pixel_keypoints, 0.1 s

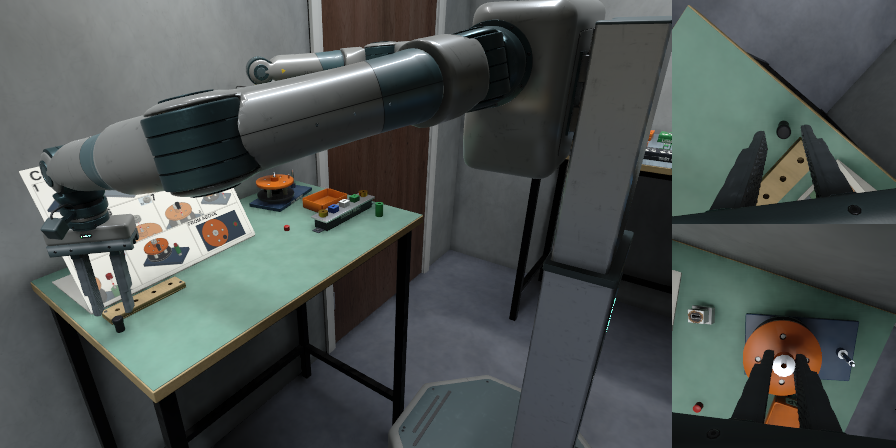R -197 -181 1315, 3 90 43, 51 -39 77, 24. L -399 146 799, 3 90 43, -99 9 -13, 41. Base. Camera 514, -3 -90 -43

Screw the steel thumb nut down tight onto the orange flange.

R433351497434413504438410490 L261532500
